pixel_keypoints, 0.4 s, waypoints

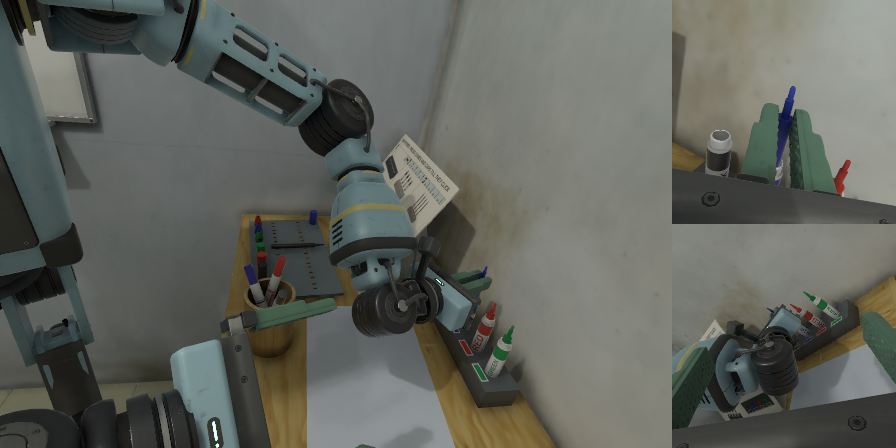R 2 130 299, 83 -9 55, 27 93 -26, 110. L 244 96 605, 85 -13 51, 50 47 -73, 10. Base. Camera 503, 11 -87 -49

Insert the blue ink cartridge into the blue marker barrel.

R350818498 L587625523641605527632595515 B500500500
